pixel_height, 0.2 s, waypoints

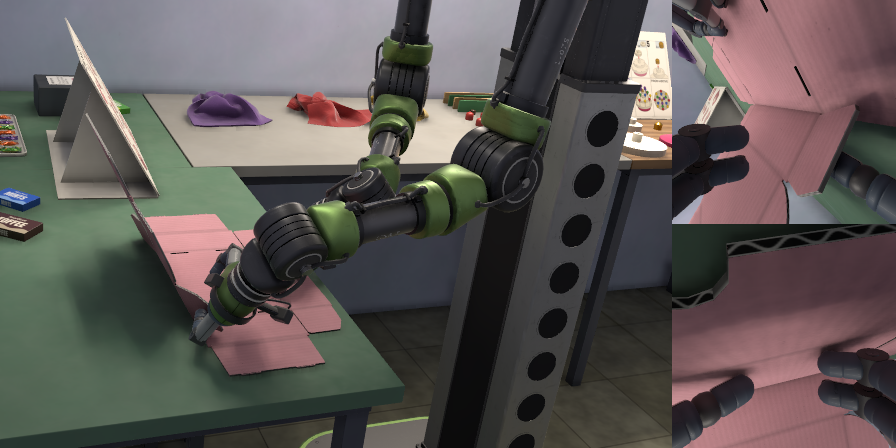R -53 641 1257, -62 63 -47, 49 -17 -86, 40, tips 0 -28 125, 12 29 128, -12 30 130. L -109 590 1097, -37 48 79, -34 72 -60, 46, tips 0 33 130, 12 -31 130, -12 -30 131. Base. Camera 650, 5 38 92, 99 -13 0

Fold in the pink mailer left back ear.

R252285000499499499504t500498504i500501502m500499500 L219278071504482479499t500500500i500500501m500499500 B500500500
